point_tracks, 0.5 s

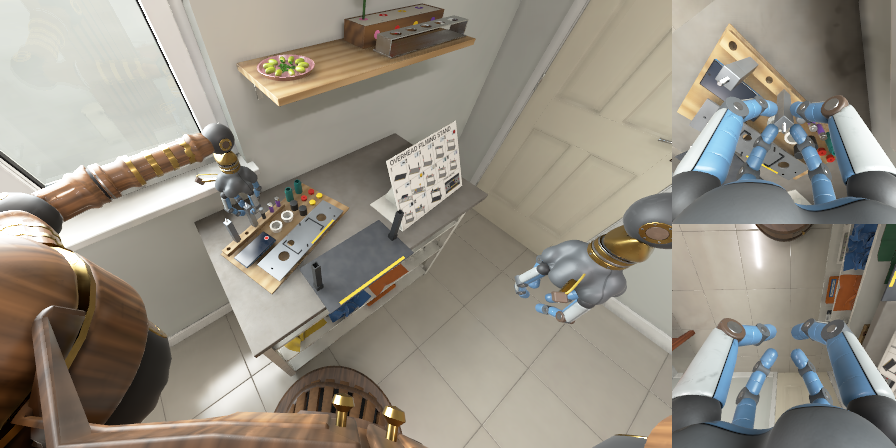R 481 168 579, 0 61 79, 19 -78 60, 38, tips 0 -29 179, 28 0 179, 0 29 178, -28 0 179. L -324 -62 898, 0 61 79, -81 -46 35, 32, tips 0 26 178, 26 0 179, 0 -26 179, -26 0 178. Base. Camera 810, 0 -61 -79
0: (578.0, 270.7, 0.484)
1: (542.2, 305.8, 0.562)
2: (534.6, 282.5, 0.597)
3: (0.000, -0.029, 0.179)
4: (0.028, 0.000, 0.179)
5: (0.000, 0.029, 0.178)
6: (-0.028, 0.000, 0.179)
10: (236.2, 181.7, 0.803)
11: (241.8, 203.0, 0.907)
12: (251.5, 209.2, 0.889)
13: (0.000, 0.026, 0.178)
14: (0.026, 0.000, 0.179)
15: (0.000, -0.026, 0.179)
16: (-0.026, 0.000, 0.178)
base: (0.000, 0.000, 0.000)

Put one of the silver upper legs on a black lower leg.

0: (578.1, 270.6, 0.484)
1: (542.2, 305.8, 0.562)
2: (534.6, 282.4, 0.597)
4: (0.029, 0.000, 0.178)
5: (0.000, 0.028, 0.178)
6: (-0.028, 0.000, 0.178)
10: (236.2, 181.7, 0.803)
11: (243.4, 204.0, 0.904)
12: (249.8, 208.1, 0.892)
13: (0.000, 0.016, 0.175)
14: (0.012, 0.000, 0.173)
15: (0.000, -0.012, 0.173)
16: (-0.012, 0.000, 0.173)
